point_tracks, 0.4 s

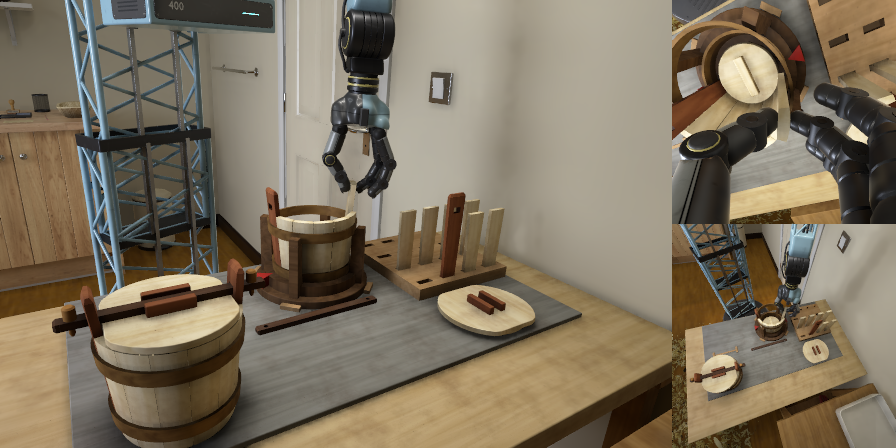R 36 -86 951, -8 94 33, 99 5 10, 7, tips 0 -17 177, 30 37 178, 0 14 178, -30 36 178. Base. Camera 471, 3 -94 -34
0: (358.4, 120.9, 0.912)
1: (346.0, 180.3, 0.950)
2: (359.1, 181.1, 0.953)
3: (0.000, -0.017, 0.177)
4: (0.030, 0.037, 0.178)
5: (0.000, 0.014, 0.178)
6: (-0.030, 0.036, 0.178)
base: (0.000, 0.000, 0.000)

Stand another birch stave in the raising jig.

0: (359.2, 137.6, 0.917)
1: (348.1, 195.9, 0.957)
2: (357.8, 196.5, 0.959)
3: (0.000, -0.008, 0.174)
4: (0.030, 0.037, 0.179)
5: (0.000, 0.002, 0.172)
6: (-0.030, 0.037, 0.178)
